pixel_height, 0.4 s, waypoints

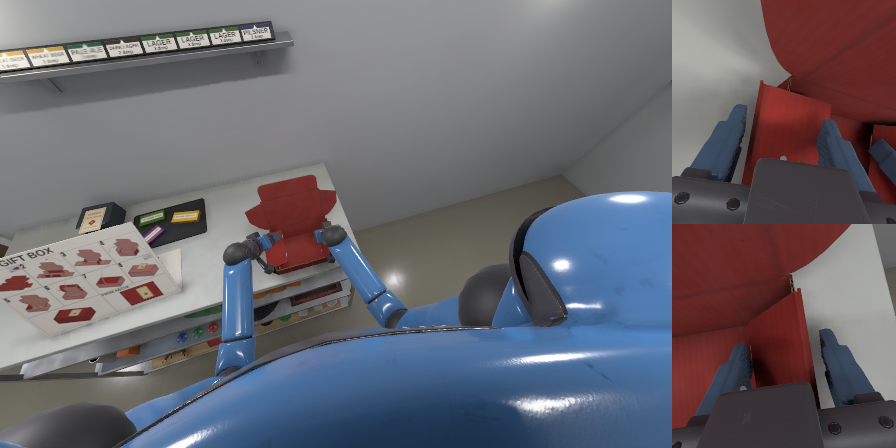R -45 798 466, -19 80 56, 95 2 30, 64. L -256 759 405, 10 77 63, 89 -35 29, 67. Base. Head -17 58. Camera 846, 0 85 53, 100 0 0

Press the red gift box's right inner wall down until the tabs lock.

R326233035498500495499 L269239084500500500500 B500500500
